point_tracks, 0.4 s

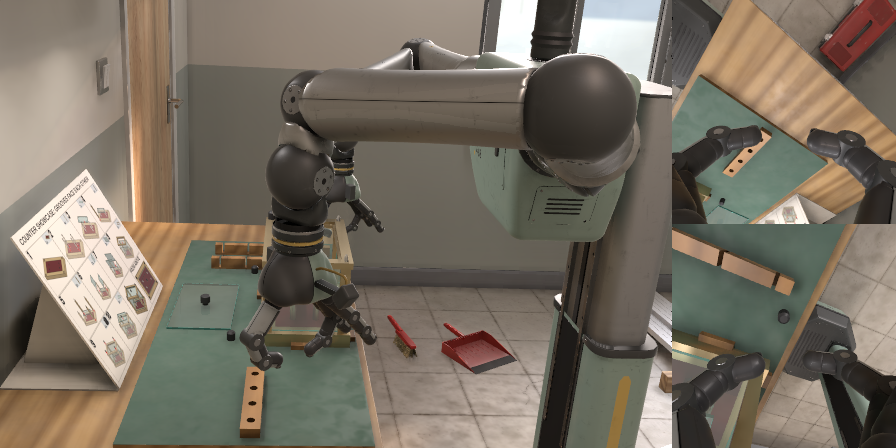R 2 26 1632, -5 95 31, 87 -11 48, 28, tips 0 -24 129, 23 102 129, 0 22 130, -23 102 129. L -52 165 874, -5 95 32, -78 16 -60, 34, tips 0 27 129, 23 -102 129, 0 -25 131, -23 -100 131. Base. Camera 656, 5 -95 -32
0: (338.6, 183.4, 1.595)
1: (326.7, 235.7, 1.621)
2: (344.9, 233.1, 1.644)
3: (0.000, -0.024, 0.129)
4: (0.023, 0.102, 0.129)
5: (0.000, 0.022, 0.130)
6: (-0.023, 0.102, 0.129)
10: (295.7, 267.8, 0.835)
11: (274.0, 365.3, 0.858)
12: (310.4, 353.0, 0.890)
13: (0.000, 0.027, 0.129)
14: (0.023, -0.102, 0.129)
15: (0.000, -0.025, 0.131)
16: (-0.023, -0.100, 0.131)
base: (0.000, 0.000, 0.000)

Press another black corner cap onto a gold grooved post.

0: (338.2, 204.2, 1.611)
1: (326.2, 255.8, 1.635)
2: (343.6, 252.8, 1.661)
3: (0.000, -0.023, 0.129)
5: (0.000, 0.023, 0.131)
10: (296.3, 267.7, 0.835)
11: (274.5, 365.2, 0.857)
12: (310.8, 352.9, 0.890)
16: (-0.023, -0.104, 0.128)
